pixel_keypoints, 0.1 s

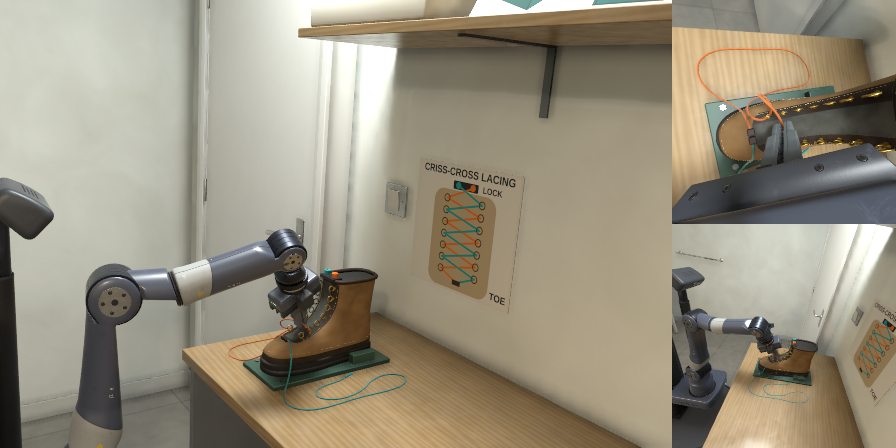R -80 216 1441, 9 73 68, 72 -52 46, 4. Base. Camera 642, 6 -98 -21

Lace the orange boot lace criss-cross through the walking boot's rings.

R458589498462646500468639498 B500500500
